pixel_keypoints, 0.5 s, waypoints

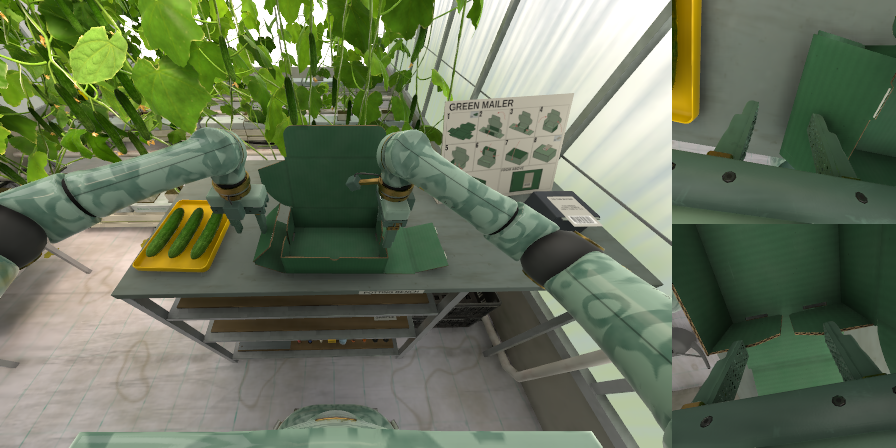R 119 13 554, 0 65 76, -3 -76 65, 76. L -209 9 553, -1 65 76, 100 1 1, 50. Base. Head 0 49. Camera 513, 0 -66 -75

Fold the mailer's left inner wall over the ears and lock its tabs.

R556455514550535506544486515 L433445491459501493428501493 B500500500
